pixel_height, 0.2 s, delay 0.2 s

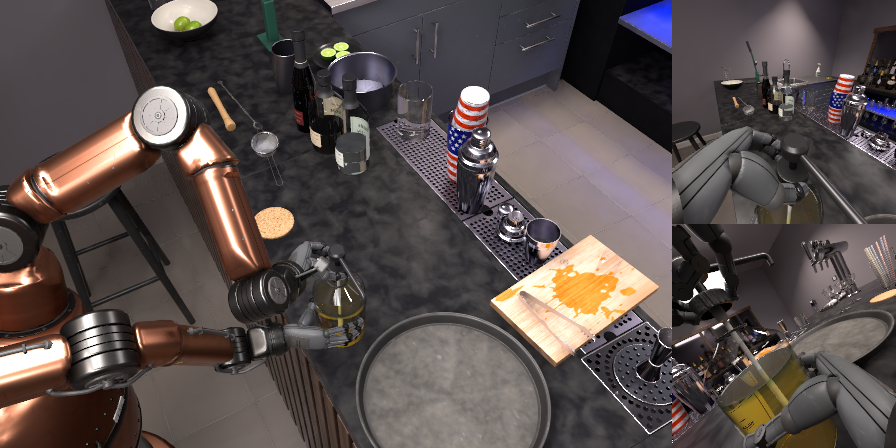R -52 980 663, 58 13 80, 81 -1 -59, 81, tips 13 -10 103, 18 95 101, 3 95 103, -11 94 100. L -46 849 667, 71 67 23, 31 -1 -95, 33, tips 13 -16 104, 21 -62 105, 4 -62 105, -9 -36 47. Camera 1055, -4 74 67, 100 5 0

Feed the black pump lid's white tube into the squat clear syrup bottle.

R336309074500500500497t500517504i500491503m500493502r500498501 L335268196500500500485t502477494i498511498m500511497r500500500
